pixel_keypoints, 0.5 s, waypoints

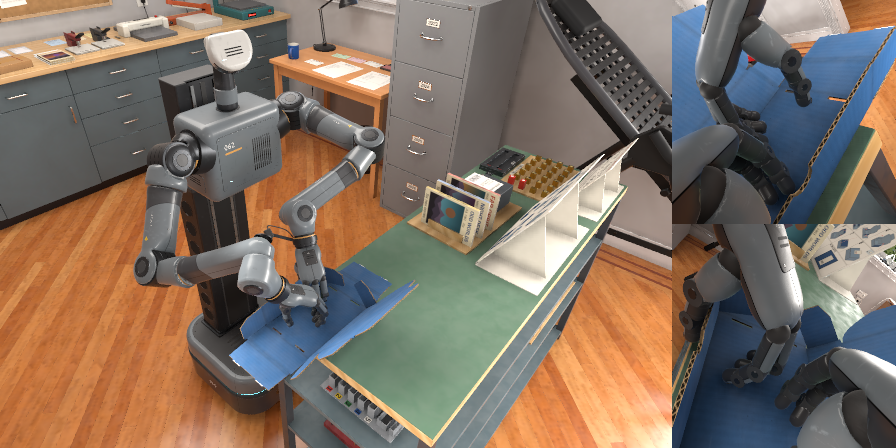R -86 236 1181, -1 80 59, 92 -22 32, 47, tips 17 17 124, 27 83 126, 6 78 124, -15 78 121. L -80 189 1272, -4 77 63, -37 -60 71, 41, tips 16 -16 124, 26 -72 123, 6 -75 123, -15 -78 121. Base. Camera 1786, 1 -81 -59

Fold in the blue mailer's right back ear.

R446595414432648429458652412t500499499i500494499m500499500r500500500 L471562505467593510475622505t500499500i501483502m500490502r500500500
